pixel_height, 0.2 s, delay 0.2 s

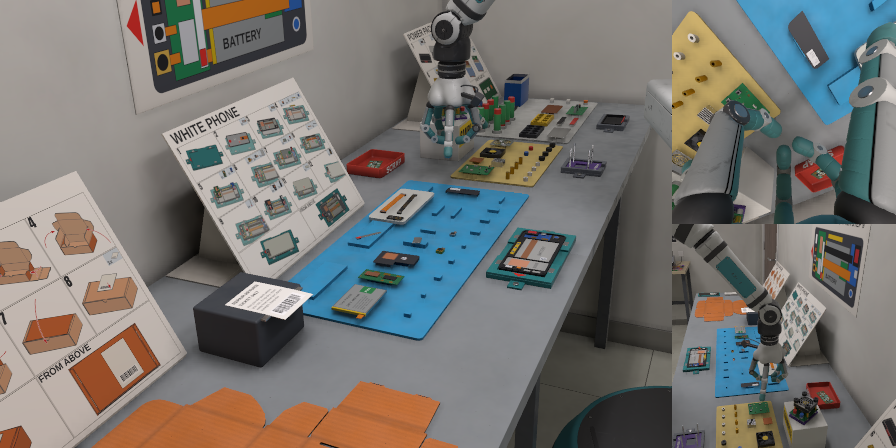R 228 489 1564, 0 100 0, -87 0 49, 19, tips 0 -18 133, 112 -37 130, 10 15 133, -10 14 132, -113 -37 129. Base. Camera 576, -2 39 92, 100 6 0

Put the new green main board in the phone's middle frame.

R457157087500533499501t500500500i500500500m500500500r500500500l500500500 B500500500
